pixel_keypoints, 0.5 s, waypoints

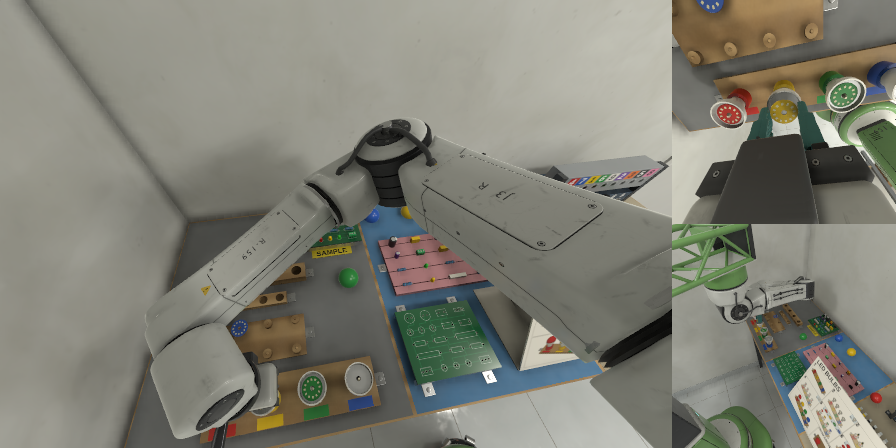R -133 299 416, 0 64 77, 99 -12 11, 38. Base. Camera 617, 0 -64 -77

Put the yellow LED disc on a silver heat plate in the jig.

R404747529409762523440753522
